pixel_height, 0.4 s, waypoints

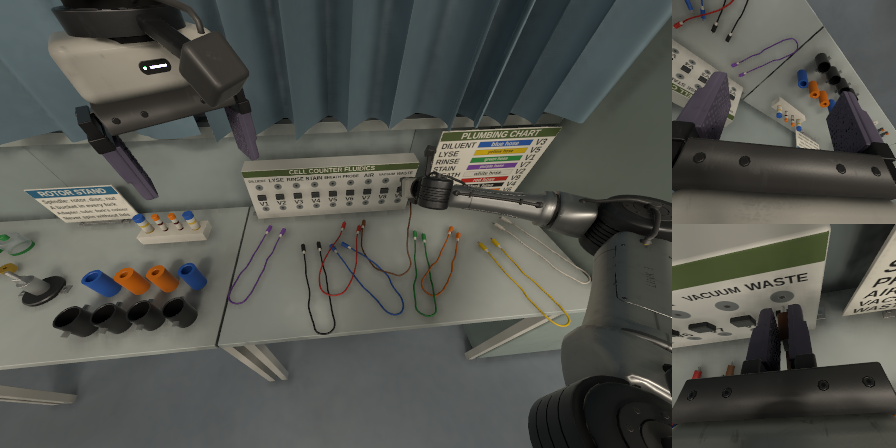R 232 445 582, -8 49 87, 100 0 9, 12. L -143 128 207, 0 100 0, -76 0 -65, 94. Base. Camera 605, 0 74 67, 100 0 0

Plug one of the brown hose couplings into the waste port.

R407182161500500500488 L198159477 B500500500
